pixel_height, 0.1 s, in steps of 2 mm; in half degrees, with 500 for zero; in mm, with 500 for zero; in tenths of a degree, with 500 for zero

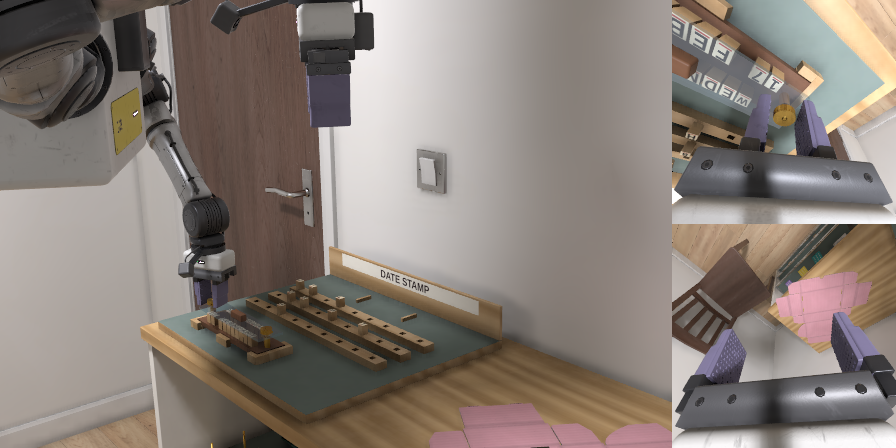R -12 112 875, 0 100 0, -5 0 100, 94. L -278 597 1657, 0 100 0, -88 0 48, 29. Base. Camera 1513, -1 26 97, 100 4 0

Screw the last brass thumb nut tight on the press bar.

L212297458500500500471 B500500500
